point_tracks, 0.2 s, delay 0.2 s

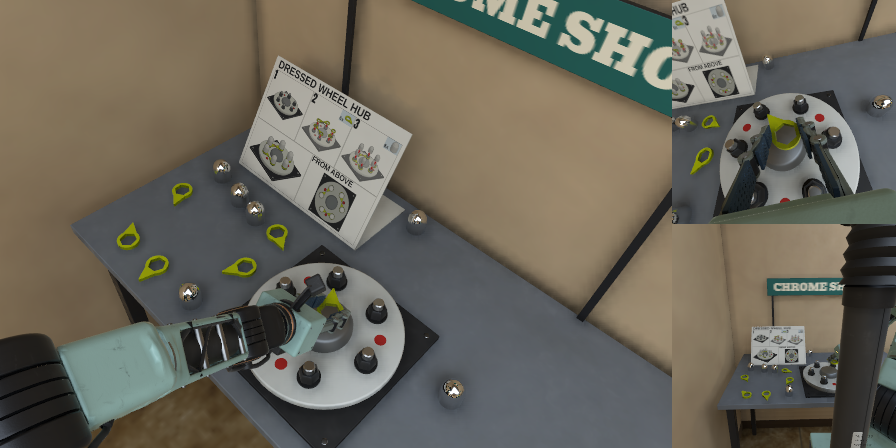R -13 153 942, 40 3 91, 81 46 -37, 44. Base. Camera 951, 6 -67 -74
0: (296.1, 317.3, 0.833)
1: (313.4, 298.8, 0.954)
2: (342.1, 317.5, 0.931)
base: (0.000, 0.000, 0.000)

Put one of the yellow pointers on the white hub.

0: (328.9, 346.3, 0.815)
1: (349.8, 327.3, 0.932)
2: (373.4, 346.6, 0.909)
